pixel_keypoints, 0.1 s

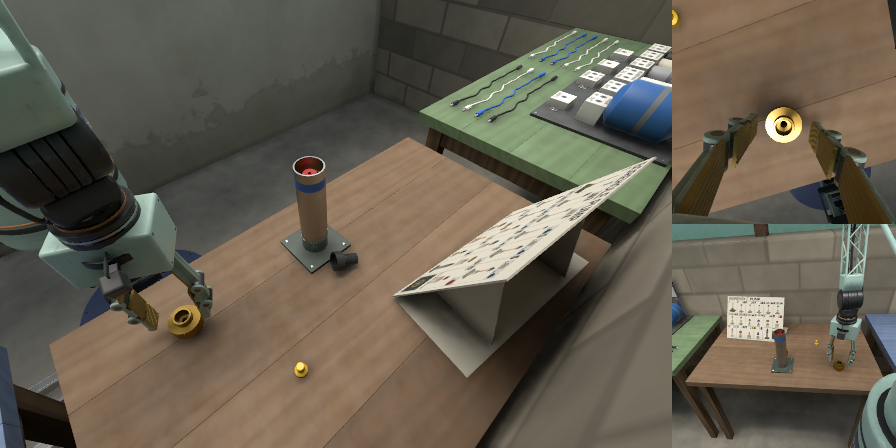R -286 156 560, 0 67 74, -97 20 -17, 80. Camera 584, 0 -67 -74

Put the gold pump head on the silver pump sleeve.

R319586540375626533318647534
